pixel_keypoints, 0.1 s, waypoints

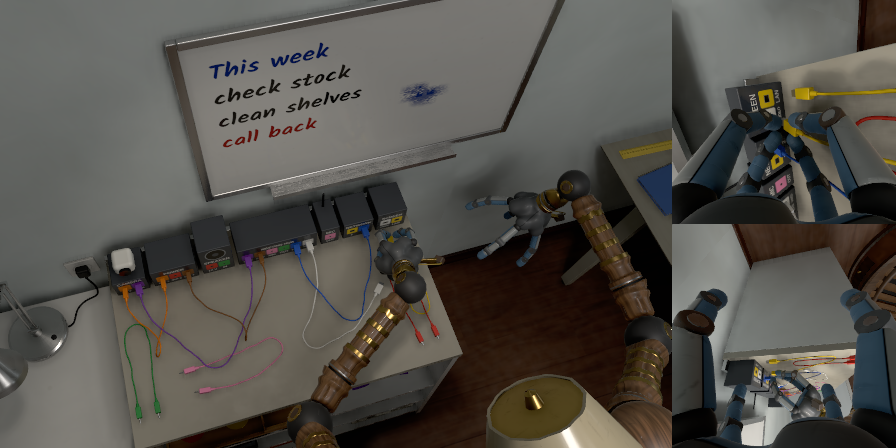R 462 28 1893, -53 45 71, -51 50 -70, 195, tips 0 -110 179, 109 0 179, 0 109 179, -109 0 179. L 162 45 1912, -9 -41 91, 72 61 34, 21, tips 0 22 178, 18 0 176, 0 -18 176, -22 -3 179. Base. Camera 1755, 4 -47 -88

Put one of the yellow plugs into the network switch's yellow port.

R689485499670486499645543500t500500500m500500500r500500500 L560550498557527497549517499t500496498i500500501m500500500r505505498 B500499500
